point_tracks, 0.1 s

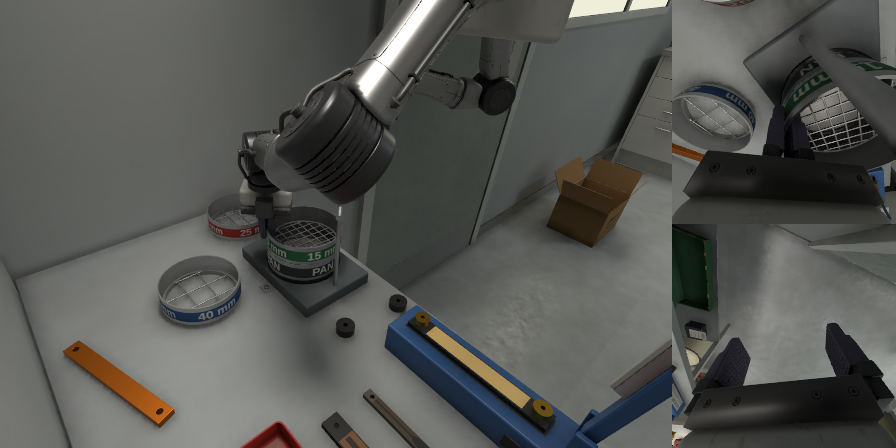R 116 -242 1119, -6 82 56, 33 -52 79, 94. L -139 10 835, -6 82 56, 100 4 5, 5. Base. Camera 593, 6 -82 -56
0: (382.4, 90.9, 1.052)
1: (371.8, 142.5, 1.074)
2: (382.0, 128.0, 1.164)
10: (265.1, 175.9, 0.767)
11: (273.5, 228.3, 0.835)
12: (261.1, 227.8, 0.834)
base: (0.000, 0.000, 0.000)

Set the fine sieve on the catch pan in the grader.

10: (264.6, 176.2, 0.767)
11: (271.9, 228.5, 0.835)
12: (262.1, 228.1, 0.835)
